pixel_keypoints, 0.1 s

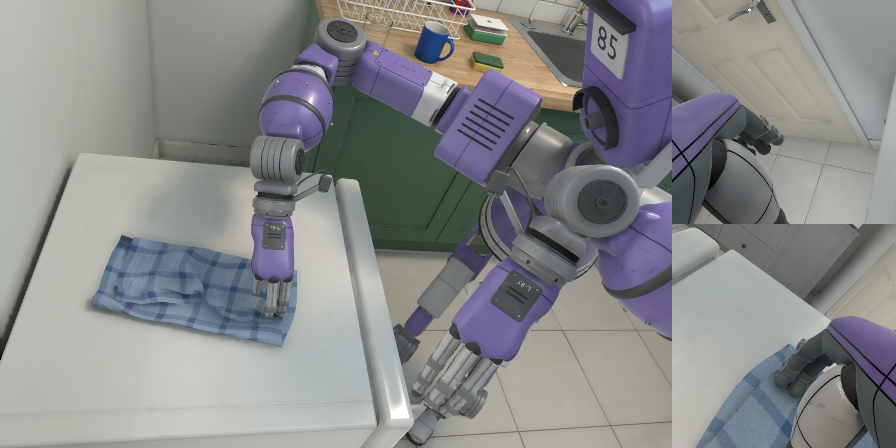R -105 113 767, -22 70 68, 12 71 -69, 57, tips 15 8 124, 24 81 126, 7 80 125, -10 40 66. L 128 148 524, -23 67 71, 59 -48 64, 96, tips 15 12 123, 21 -106 124, 4 -106 125, -13 -107 122. Camera 1510, 23 -67 -71

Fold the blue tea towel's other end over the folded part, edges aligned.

R447531499436571503437636494t500494500i500505500m500505500r500500500 L661605500
